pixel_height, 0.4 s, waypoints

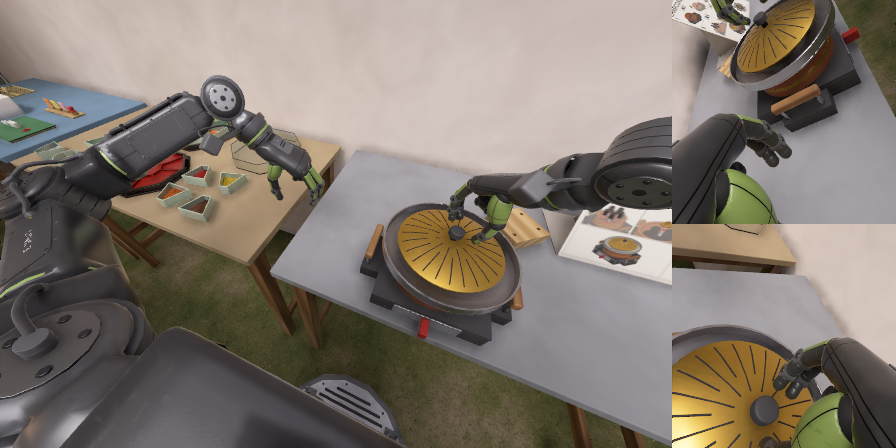R 242 311 275, -5 100 -1, -25 -1 97, 43, tips 15 18 124, 24 76 126, 7 75 125, -10 40 66, -21 39 60. L -91 340 387, 1 100 0, -99 0 14, 63, tips 15 -8 124, 24 -86 125, 6 -86 125, -10 -40 66, -22 -39 60. Base. Head 23 48. Camera 514, 0 75 67, 100 0 0

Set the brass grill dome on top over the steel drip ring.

R512239224500500498499t500499500i500501500m500500500r500500500l501500500 L295196175500500500501t500500500i500500500m500500500r500500500l500500500 B500500500 E499500
